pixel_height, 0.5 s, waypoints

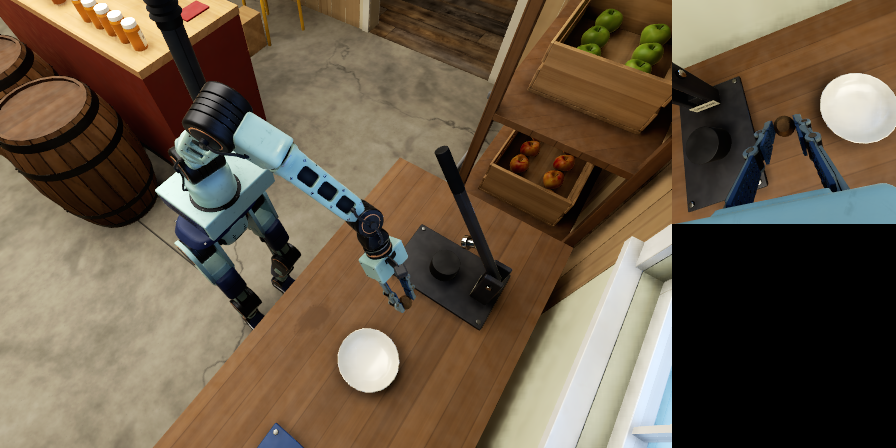R 142 930 324, 38 86 -35, -68 0 -73, 34. Camera 1047, -3 86 51, 100 3 0

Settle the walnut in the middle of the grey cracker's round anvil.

R433259114498477497495
